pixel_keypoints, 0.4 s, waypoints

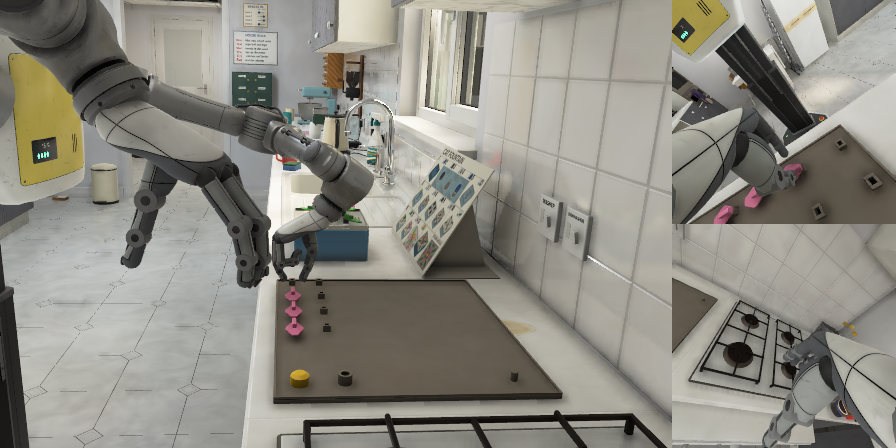R -132 33 554, -3 97 25, 97 9 -23, 104, tips 9 -10 133, 25 112 135, 6 113 135, -11 113 131. L -88 105 1234, -3 97 26, 99 1 10, 11, tips 15 -31 134, 16 -70 135, 7 -47 80, -11 -44 71. Base. Camera 479, 3 -97 -25

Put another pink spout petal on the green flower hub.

R355359499t500500500i500500500m500500500r500500500 L458500502463583501451583502t501495500i500504500m499500500r500500500 B500500500
